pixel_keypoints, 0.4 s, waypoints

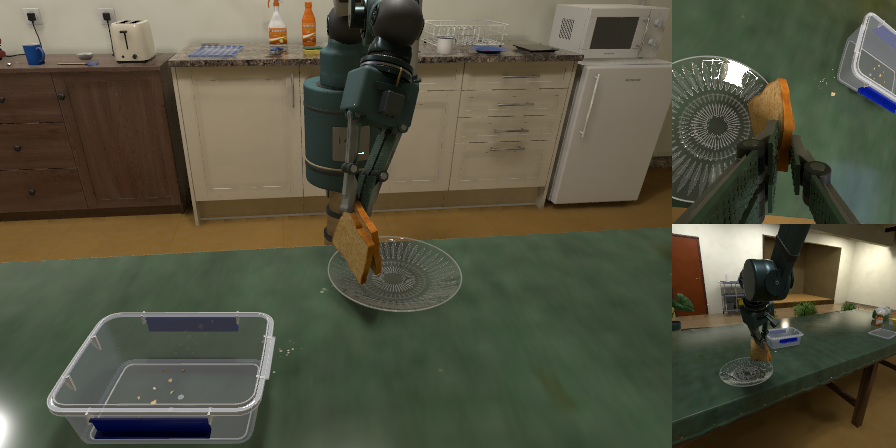R 33 -39 783, -23 97 4, -87 -18 -45, 13. Camera 491, 0 -88 -47

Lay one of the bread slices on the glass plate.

R544387526527489517514481519
